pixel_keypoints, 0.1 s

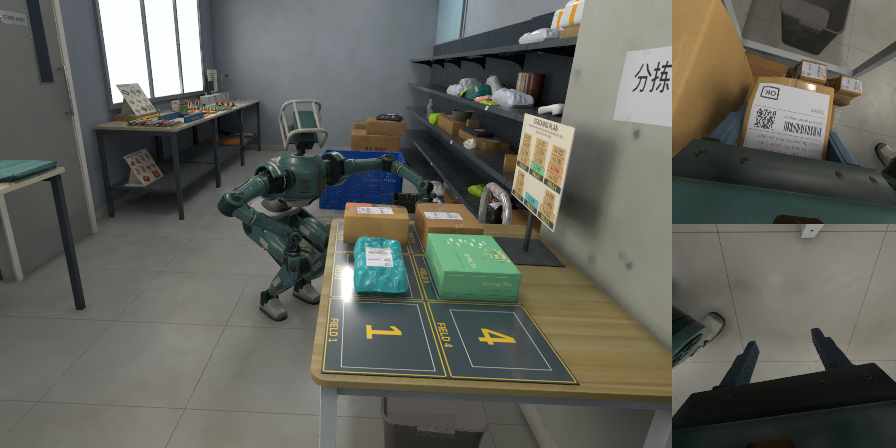R -195 246 1956, -6 94 33, 18 34 -92, 74. L 460 8 2200, -2 97 -26, -100 -2 0, 87. Base. Camera 1307, 3 -94 -34

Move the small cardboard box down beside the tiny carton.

R457544500 L586465493578500491596499494 B500500500
